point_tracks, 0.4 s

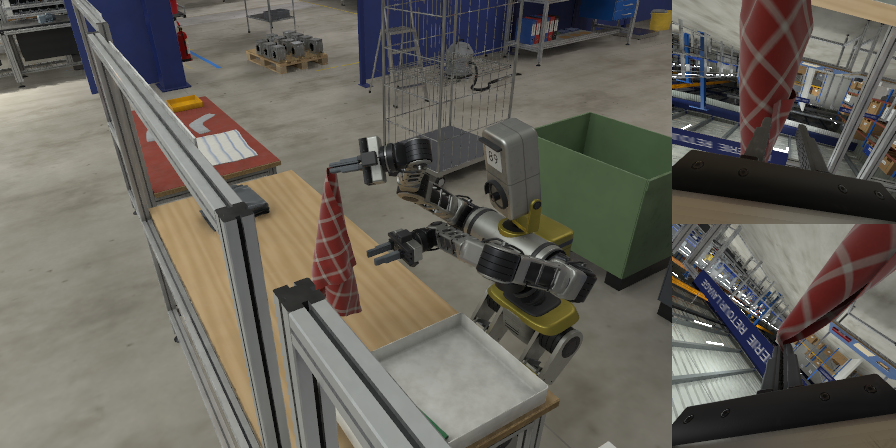R -3 -139 1306, -96 14 26, 13 99 -7, 2. L 108 91 1460, -90 30 -30, 41 44 -80, 34. Base. Camera 1977, -6 -86 -51
0: (381.2, 158.4, 1.275)
1: (333.2, 162.4, 1.307)
2: (334.4, 171.3, 1.305)
10: (411.1, 242.5, 1.497)
11: (378.5, 260.9, 1.439)
12: (369.3, 251.2, 1.482)
base: (0.000, 0.000, 0.000)

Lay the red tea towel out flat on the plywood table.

0: (381.1, 158.4, 1.275)
1: (333.2, 162.7, 1.307)
2: (334.3, 171.0, 1.305)
10: (404.1, 246.1, 1.489)
11: (371.0, 264.8, 1.431)
12: (361.9, 255.0, 1.474)
